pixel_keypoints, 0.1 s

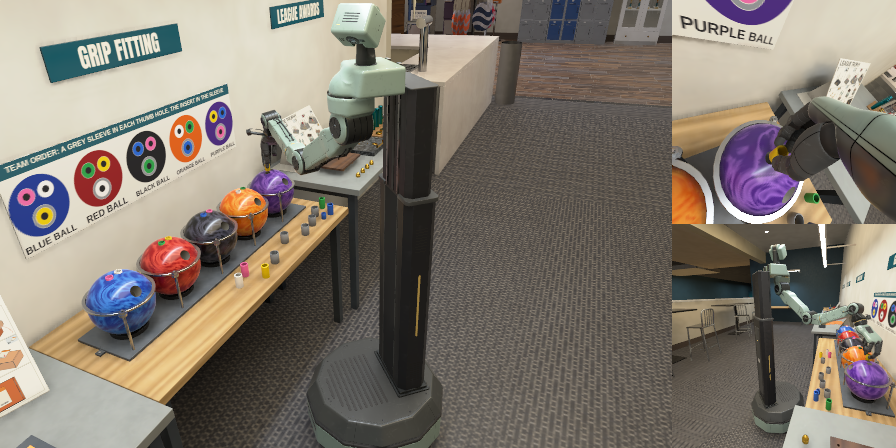R -327 -287 2316, -2 93 37, -16 -37 91, 15, tips 20 39 149, 31 73 150, 8 74 149, -13 52 68. Base. Camera 1100, -4 -88 -48

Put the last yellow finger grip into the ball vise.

R430371500431409503431408497t502513496i499490497m501495498r500500500 B500500500
